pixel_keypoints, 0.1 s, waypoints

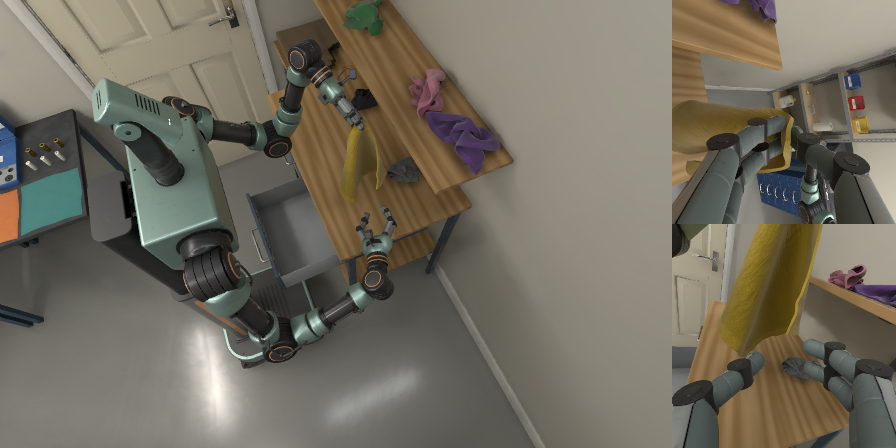R 120 -28 1174, 3 -81 58, 90 -23 -36, 37, tips 0 -27 146, 12 26 147, -12 26 146. L 65 -275 1072, 63 75 17, -2 24 -97, 0, tips 0 10 146, 12 -7 148, -12 -4 147. Base. Camera 2148, -6 -44 -90

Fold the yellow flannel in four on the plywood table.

R540535500529488501548481499t500500499i500500500m500501500 L496299499523351500522353501t500475486i500521489m500519491 B500500500
